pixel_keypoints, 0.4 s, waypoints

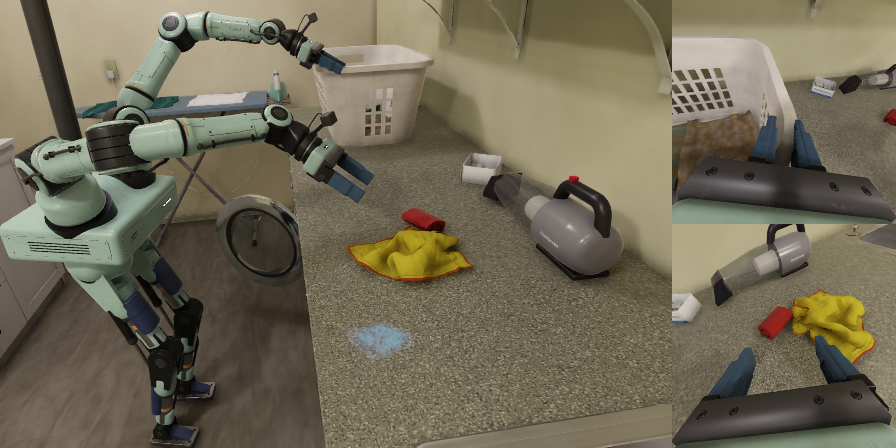R 55 -81 902, 82 57 4, -27 46 -85, 83. L 10 -475 1292, 89 45 8, -20 54 -82, 23. Camera 1365, -4 -88 -47

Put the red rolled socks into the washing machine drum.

R515419576568438542556465551 L472233552506260565507258550
